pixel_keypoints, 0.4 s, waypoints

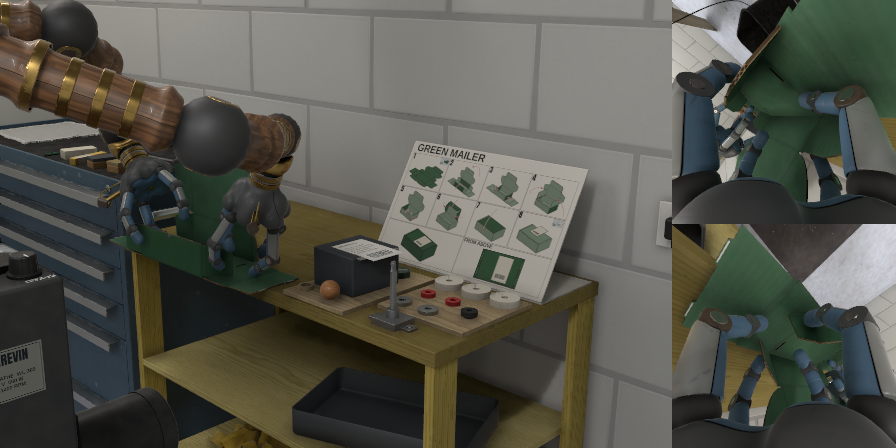R -188 64 1771, -30 79 53, -65 -58 50, 60, tips 0 -44 178, 52 -1 178, 0 35 179, -53 -1 179. L -352 7 1941, 52 79 -33, -47 58 66, 73, tips 0 42 179, 88 5 180, 0 -50 179, -62 -1 178. Base. Camera 573, 0 -96 -27

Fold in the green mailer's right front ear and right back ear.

R421474496409550505402539490t500526488i460501483m500463478r541500482 L314443501330527502347485498t500512503i494500501m500500500r506498499 B500500500
